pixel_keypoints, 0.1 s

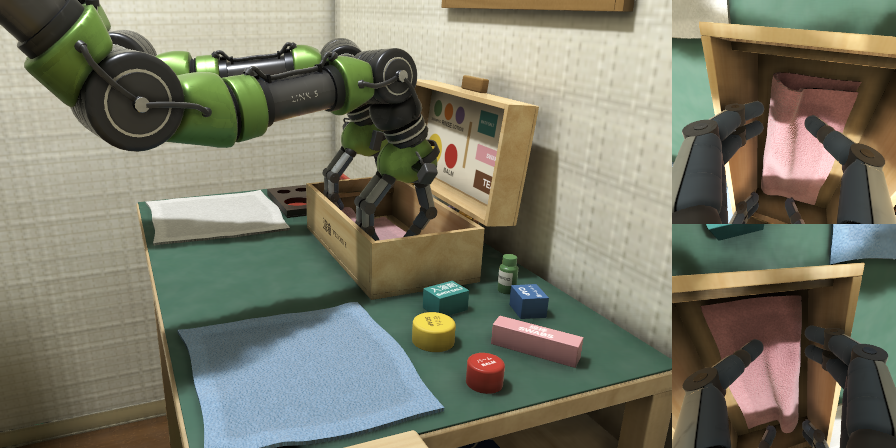R 81 17 926, -20 94 26, -92 -9 -39, 44, tips 0 -31 145, 12 30 146, -12 30 146. L 31 -38 1074, -20 94 26, 92 9 39, 44, tips 0 31 145, 12 -30 147, -12 -30 146. Base. Camera 397, 0 -94 -34

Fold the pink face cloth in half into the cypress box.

R568382491572501494531497492i500505500m500505500 L527349492533454494497449493i500500500m500500500 B500500500
